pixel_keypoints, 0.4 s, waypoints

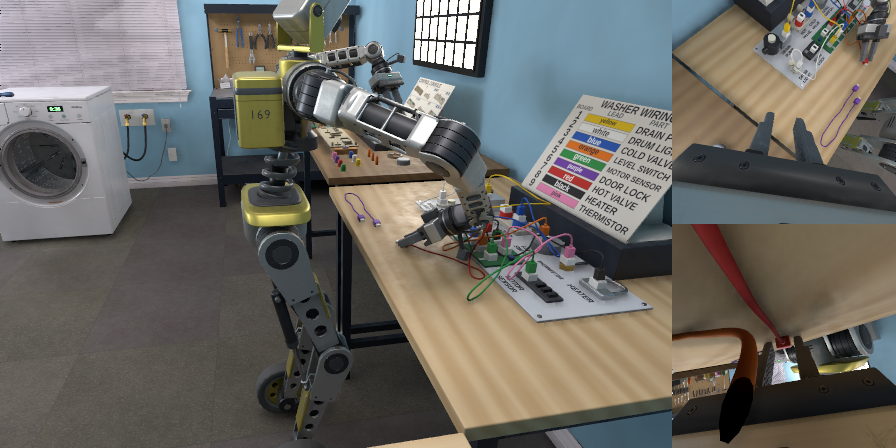R 181 42 1192, -69 35 64, -55 32 -77, 28. L 205 -391 1567, 36 93 -10, -78 24 -58, 28. Base. Camera 515, 0 -92 -39

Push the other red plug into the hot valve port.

R608498500571521491568525509 L546278500 B500500500
